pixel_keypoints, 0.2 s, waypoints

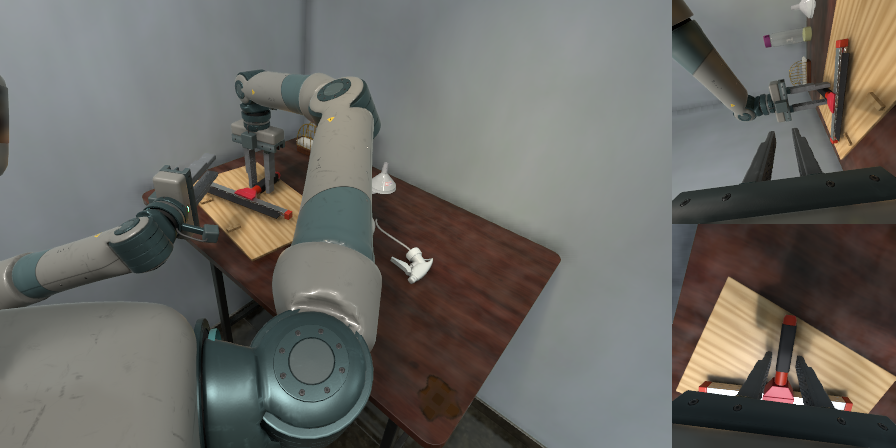R -201 -105 1009, -5 81 58, 89 30 -35, 44. L -268 -120 789, 14 -59 80, -9 79 60, 30. Base. Camera 565, 7 -80 -60

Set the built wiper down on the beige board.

R421358476 L347459500 B500500500
